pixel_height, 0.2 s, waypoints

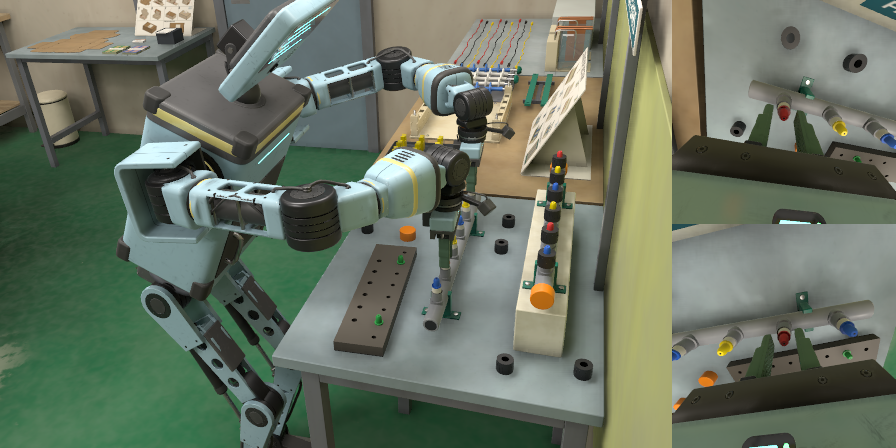R 169 738 1128, 0 100 -1, -28 -1 -96, 30. L 280 737 1448, 1 100 0, -28 0 -96, 30. Base. Camera 855, -4 49 87, 100 8 0

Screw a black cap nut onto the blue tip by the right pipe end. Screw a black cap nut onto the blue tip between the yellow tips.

R445255120 L471182121500500500500
